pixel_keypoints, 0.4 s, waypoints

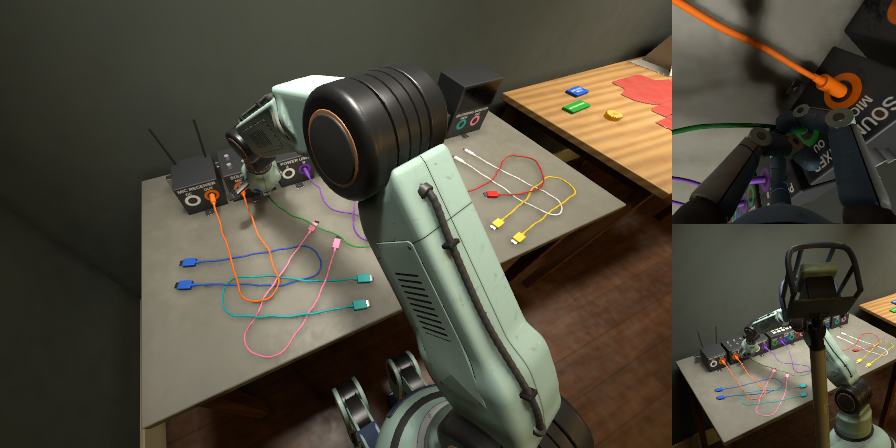R -200 -96 765, -15 28 95, -35 -91 22, 16, tips 0 29 103, 8 -5 128, -8 -5 128. Base. Camera 589, 0 -61 -79

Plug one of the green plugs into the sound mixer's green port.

R423412514429448513426437510t500499499i485502491m516502490 B500500500
